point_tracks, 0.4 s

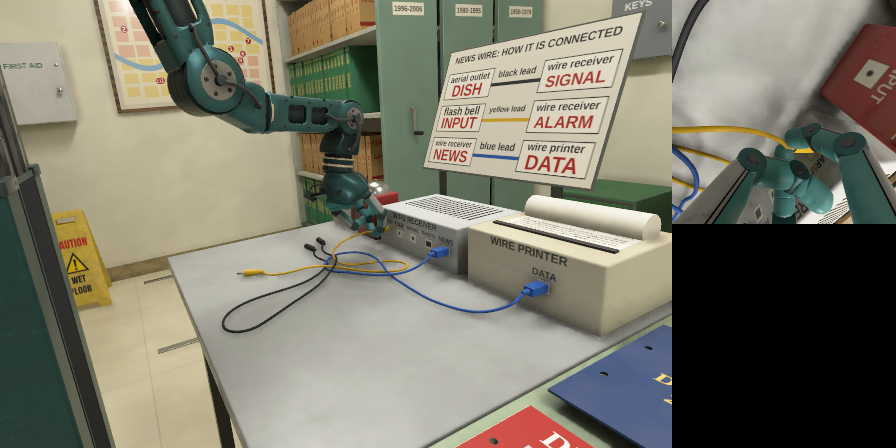R 75 19 866, 50 75 44, 73 -63 24, 16, tips 0 29 104, 9 5 148, -9 5 148. Base. Camera 298, -8 -96 -27
0: (342.4, 186.7, 0.813)
1: (364.7, 237.5, 0.862)
2: (377.0, 226.4, 0.870)
3: (0.000, 0.029, 0.104)
4: (0.009, 0.005, 0.148)
5: (-0.009, 0.005, 0.148)
base: (0.000, 0.000, 0.000)

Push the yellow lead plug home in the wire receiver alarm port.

0: (339.5, 187.6, 0.811)
1: (365.1, 235.7, 0.861)
2: (372.4, 229.0, 0.866)
4: (-0.003, -0.002, 0.140)
5: (0.003, -0.002, 0.141)
